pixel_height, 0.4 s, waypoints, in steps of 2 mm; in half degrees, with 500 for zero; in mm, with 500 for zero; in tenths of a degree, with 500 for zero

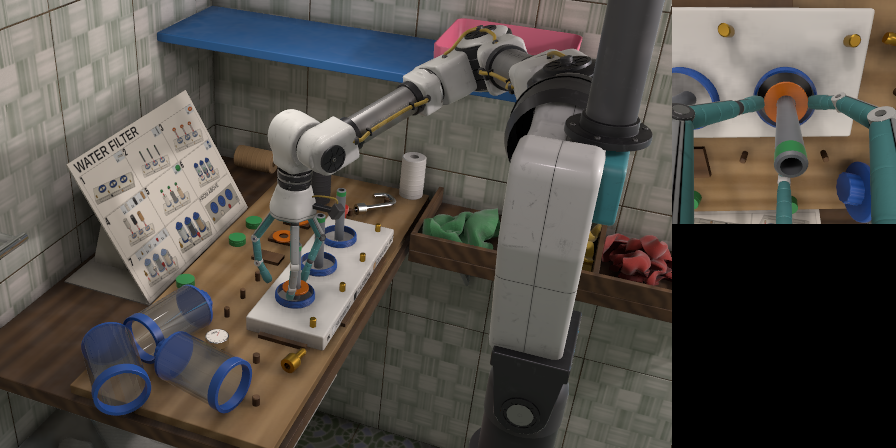R -48 845 1250, -3 100 -1, -77 -3 -63, 57, tips 0 -30 199, 28 19 201, -35 20 199. Base. Camera 1702, 2 50 87, 100 -5 0

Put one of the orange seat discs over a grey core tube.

R288281430500500500504t500498500i502501500m498501500 B500500500
